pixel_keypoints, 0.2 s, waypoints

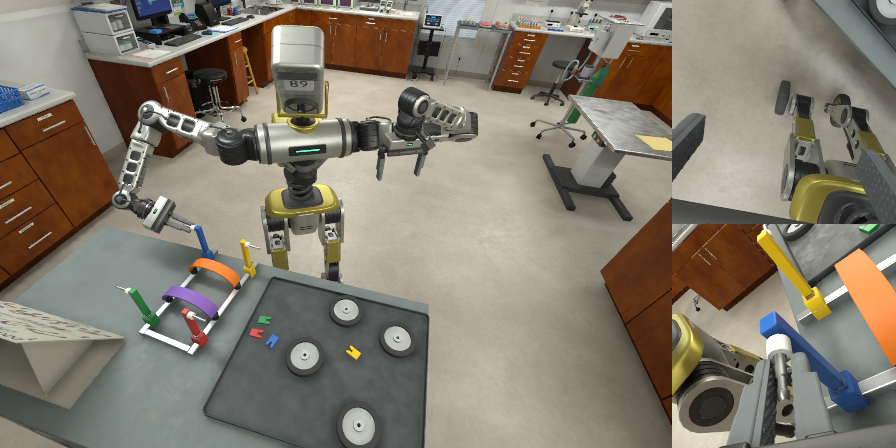R -494 10 1038, 89 41 19, -33 87 -36, 12. L 184 -149 912, -5 74 67, -97 14 -22, 110. Base. Camera 883, 5 -74 -67

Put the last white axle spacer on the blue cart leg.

R318481499356497499351510499 L569367500 B500500500
